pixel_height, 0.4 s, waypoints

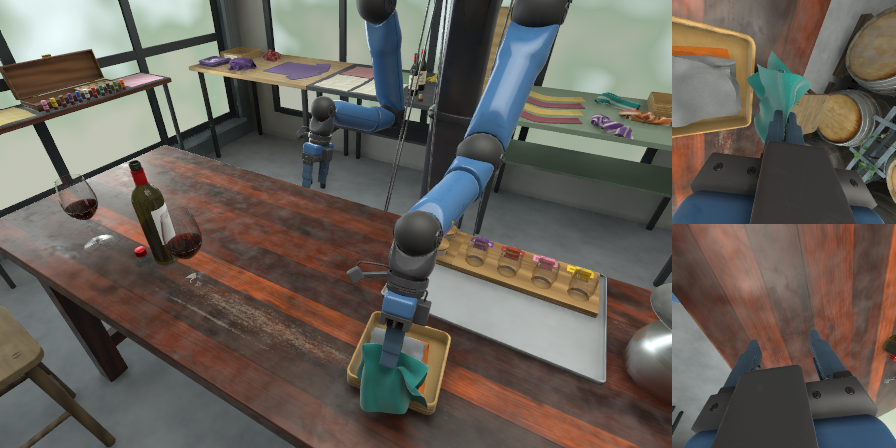R -76 591 1047, -15 97 -21, -57 -26 -78, 70. L 86 569 388, -19 87 -45, -34 -48 -81, 6. Base. Camera 724, -1 59 81, 100 1 0

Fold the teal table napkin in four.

R313180132 L390359127493500503501 B500500500
